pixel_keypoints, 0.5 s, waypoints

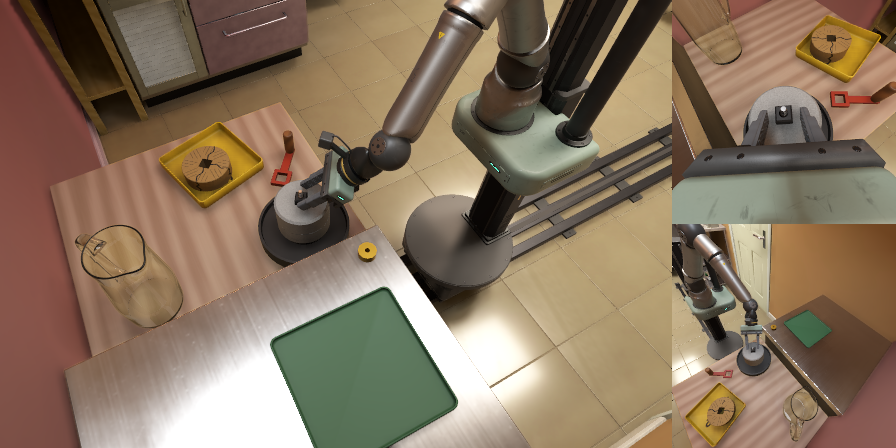R -64 -63 980, -72 32 61, 8 -84 54, 45. Base. Camera 944, 0 -54 -84

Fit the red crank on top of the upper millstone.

R518382526475433530480399528
